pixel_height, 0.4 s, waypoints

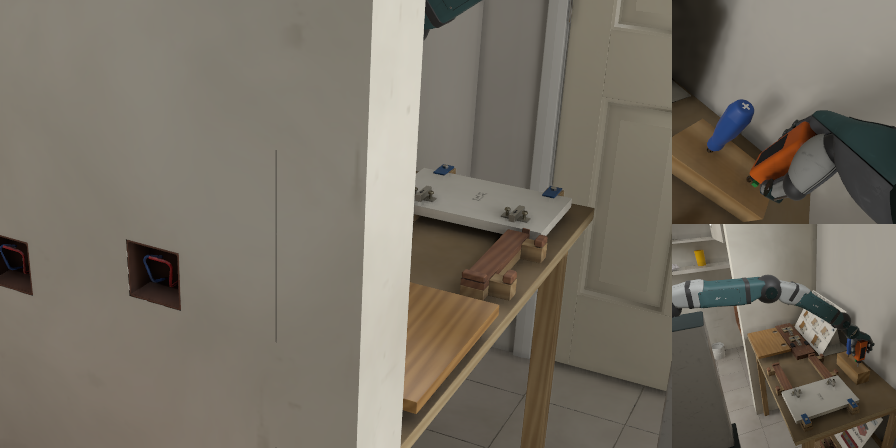R 17 667 1937, -6 100 4, -87 -7 49, 56, tips 15 11 124, 24 82 125, 6 82 125. Base. Camera 825, 1 41 91, 100 -2 0

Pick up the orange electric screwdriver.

R336122158500500500487t500506500i500492500m500492500 B500500500
